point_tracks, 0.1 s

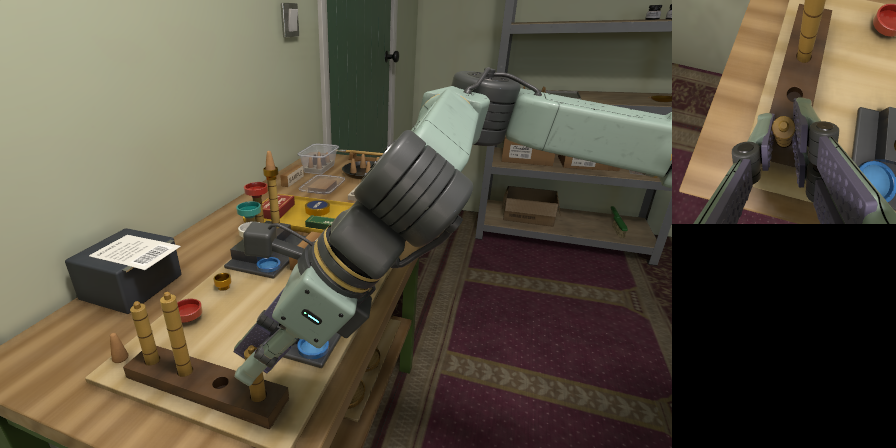R -83 141 443, -58 68 44, 16 -43 89, 15. Camera 395, -3 -90 -43
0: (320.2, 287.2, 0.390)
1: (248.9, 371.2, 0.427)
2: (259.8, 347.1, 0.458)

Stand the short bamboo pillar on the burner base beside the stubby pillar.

0: (321.6, 249.7, 0.390)
1: (251.4, 333.8, 0.432)
2: (261.6, 315.3, 0.458)
